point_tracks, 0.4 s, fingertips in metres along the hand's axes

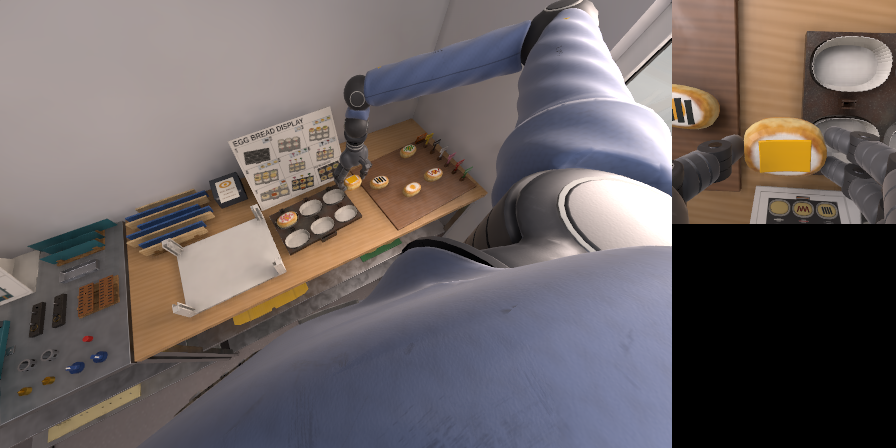R 67 -182 972, 1 49 87, -87 43 -23, 72, tips 0 -48 177, 15 47 179, -15 46 178. Base. Head -31 60. Camera 859, 0 -49 -87
0: (352.9, 157.6, 0.867)
1: (360.7, 174.7, 0.982)
2: (341.7, 183.2, 0.962)
3 thumb: (0.000, -0.048, 0.177)
4 index: (0.015, 0.047, 0.179)
5 middle: (-0.015, 0.046, 0.178)
base: (0.000, 0.000, 0.000)
head: (-0.535, 1.049)

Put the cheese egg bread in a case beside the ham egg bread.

0: (328.3, 168.9, 0.855)
1: (338.6, 184.9, 0.971)
2: (319.5, 193.8, 0.949)
3 thumb: (0.000, -0.046, 0.177)
4 index: (0.015, 0.046, 0.179)
5 middle: (-0.015, 0.045, 0.178)
